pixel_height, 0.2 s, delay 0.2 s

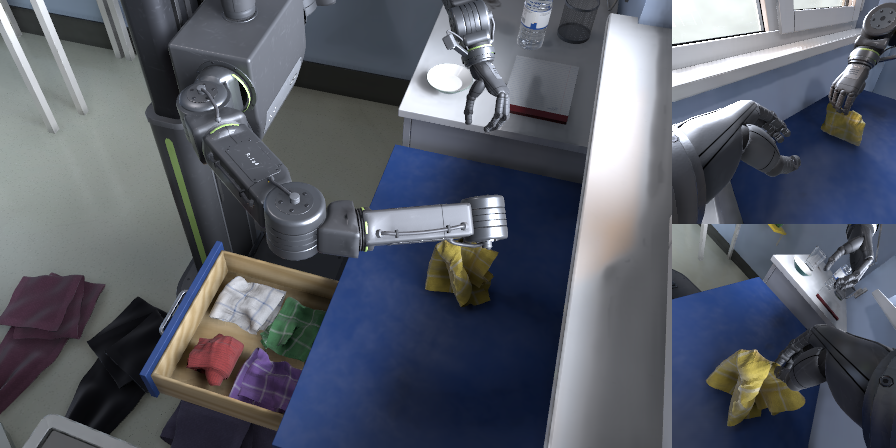R 215 967 757, -1 100 -1, 22 1 98, 0, tips 13 38 102, 18 48 105, 3 47 104, -10 43 102, -23 45 92. L 257 884 987, -31 82 -49, -80 5 60, 29, tips 13 -19 104, 18 -60 105, 3 -60 105, -10 -61 102, -23 -62 91. Base. Camera 1217, -2 77 64, 100 3 0

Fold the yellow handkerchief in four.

R438241266502503499500t501513494i499489496m501497499r500501500l500500500 L478122334500500500500t500500500m500500500r500500499l500500500 B500500500
